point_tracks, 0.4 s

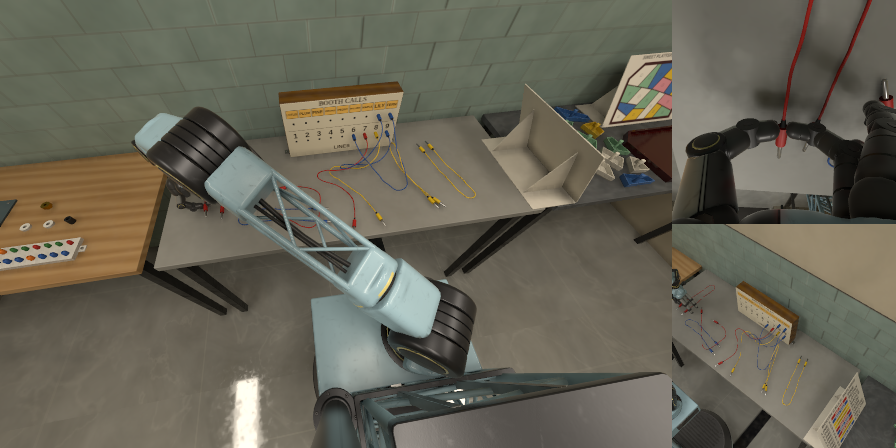R -501 -70 931, 9 56 82, 92 -36 14, 7, tips 0 -18 157, 30 108 169, 0 13 159, -30 108 169. Base. Camera 781, 0 -53 -85
0: (186.8, 183.4, 0.832)
1: (201.9, 206.2, 0.929)
2: (208.9, 203.7, 0.933)
3: (0.000, -0.018, 0.157)
4: (0.030, 0.108, 0.169)
5: (0.000, 0.013, 0.159)
6: (-0.030, 0.108, 0.169)
base: (0.000, 0.000, 0.000)

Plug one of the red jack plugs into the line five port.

0: (184.0, 179.8, 0.817)
1: (200.6, 203.0, 0.915)
2: (205.9, 201.2, 0.918)
3: (0.000, -0.007, 0.151)
4: (0.030, 0.098, 0.175)
5: (0.000, -0.006, 0.149)
6: (-0.030, 0.098, 0.175)
